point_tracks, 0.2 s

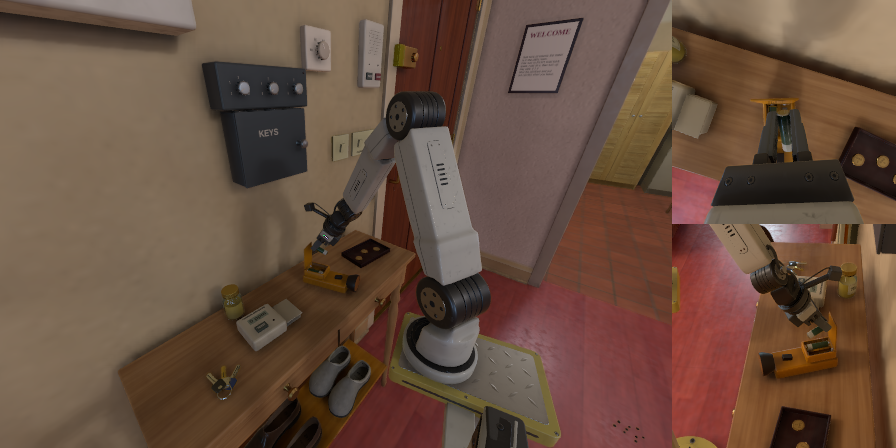R -66 70 853, -56 59 58, 31 -50 81, 14. Camera 586, 0 -89 -45
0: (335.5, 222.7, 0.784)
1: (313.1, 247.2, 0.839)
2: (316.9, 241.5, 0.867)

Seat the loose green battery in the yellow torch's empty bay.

0: (333.5, 230.5, 0.802)
1: (313.2, 253.7, 0.863)
2: (315.8, 250.5, 0.879)
